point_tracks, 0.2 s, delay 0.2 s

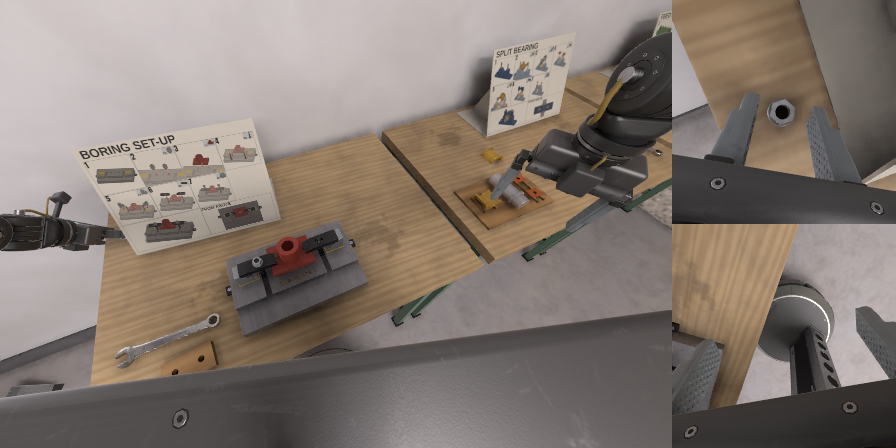R 337 -29 414, 0 56 83, 84 46 -31, 110. L -647 25 717, 10 4 99, 98 16 -11, 40. Base. Camera 641, 0 -56 -83
0: (596.2, 149.2, 0.314)
1: (493.8, 190.3, 0.434)
2: (576.8, 223.7, 0.394)
10: (66.3, 231.5, 0.598)
11: (124.3, 233.2, 0.714)
12: (106.1, 229.8, 0.720)
base: (0.000, 0.000, 0.000)

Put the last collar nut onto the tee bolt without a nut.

0: (596.3, 149.3, 0.315)
1: (493.8, 190.3, 0.434)
2: (576.8, 223.7, 0.395)
10: (72.5, 232.9, 0.611)
11: (128.5, 234.5, 0.727)
12: (110.6, 231.1, 0.733)
